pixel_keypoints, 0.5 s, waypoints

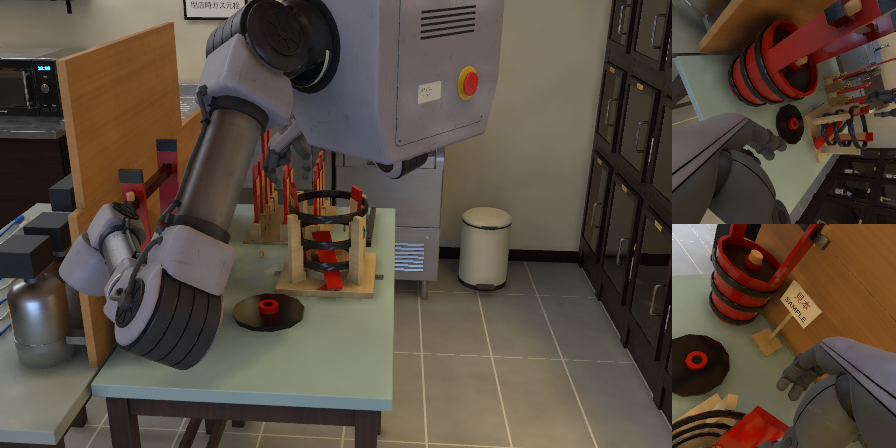R -107 -112 1730, 14 90 42, -95 24 -18, 52, tips 15 14 124, 24 82 126, 5 80 125, -11 40 66, -27 38 60. L -229 68 1218, 87 -10 49, 41 -40 -82, 96, tips 15 12 123, 26 -105 124, 5 -106 125, -16 -106 122, -40 -102 103. Base. Camera 795, 0 -93 -37

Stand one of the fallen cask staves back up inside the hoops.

R450373504468439504445447505t500506500i500491500m500490500r500500500l500500500 L294573500t500500500i500500500m500500500 B500500500
